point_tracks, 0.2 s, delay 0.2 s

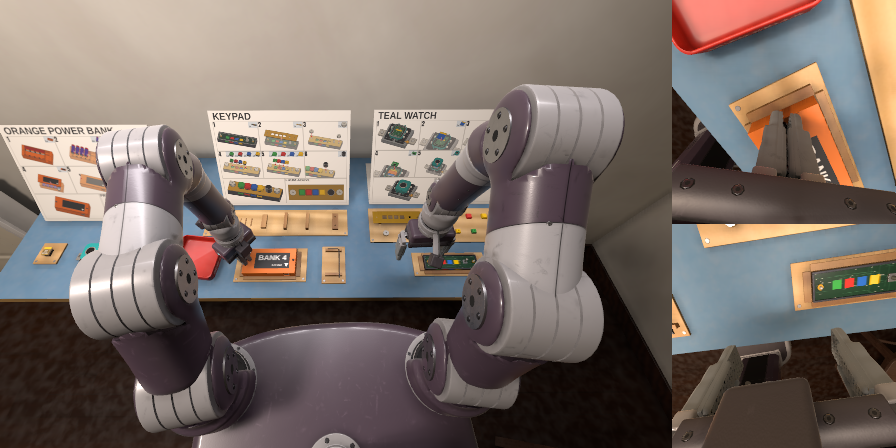R 210 72 736, 0 54 84, 100 -5 3, 94. L -262 99 832, 0 54 84, 59 -68 43, 6. Base. Camera 800, 0 -54 -84
0: (431.3, 226.3, 0.635)
1: (395.8, 252.6, 0.734)
2: (440.4, 250.3, 0.737)
10: (230.7, 236.7, 0.731)
11: (246.8, 254.3, 0.838)
12: (240.2, 260.9, 0.827)
base: (0.000, 0.000, 0.000)

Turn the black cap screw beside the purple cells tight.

0: (431.3, 226.4, 0.634)
1: (395.8, 252.7, 0.734)
2: (440.4, 250.4, 0.737)
10: (230.9, 236.9, 0.731)
11: (247.0, 256.2, 0.835)
12: (240.2, 259.4, 0.829)
